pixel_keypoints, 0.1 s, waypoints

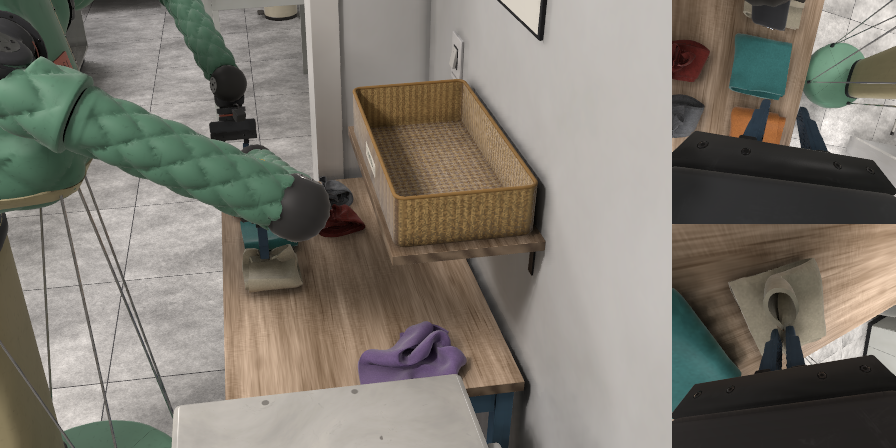R -164 68 1911, 9 99 5, 10 4 -99, 7. L -242 -134 2033, 9 98 16, -99 10 -10, 38. Base. Camera 1871, -3 -85 -52

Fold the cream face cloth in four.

R424470505428547502428548506 L396344500389419500413416500 B500500500
